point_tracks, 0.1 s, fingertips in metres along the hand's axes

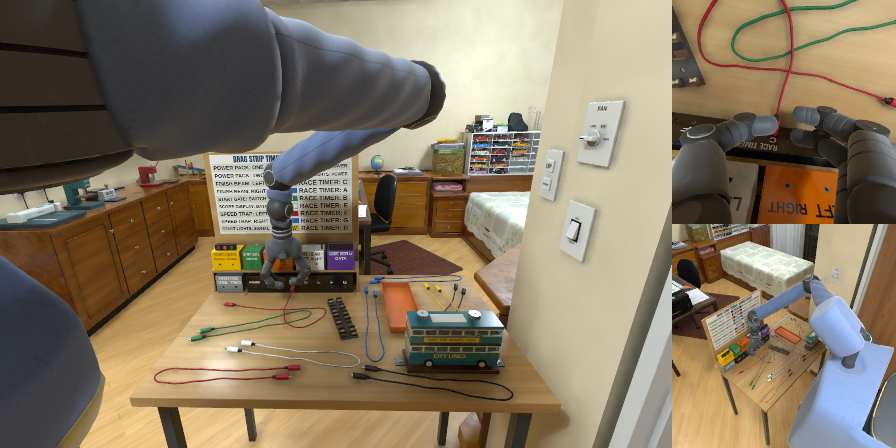R -158 197 1004, 1 92 40, -100 4 -5, 15, tips 0 -19 158, 15 19 159, -15 19 159. Base. Camera 556, -2 -95 -31
0: (283.0, 251.2, 0.956)
1: (291.5, 283.6, 1.005)
2: (280.5, 284.2, 1.003)
3 thumb: (0.000, -0.019, 0.158)
4 index: (0.015, 0.019, 0.159)
5 middle: (-0.015, 0.019, 0.159)
base: (0.000, 0.000, 0.000)

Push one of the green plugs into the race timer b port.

0: (273.6, 248.1, 0.928)
1: (280.5, 280.8, 0.982)
2: (272.2, 282.1, 0.975)
3 thumb: (0.000, -0.012, 0.155)
4 index: (0.015, 0.013, 0.157)
5 middle: (-0.015, 0.013, 0.157)
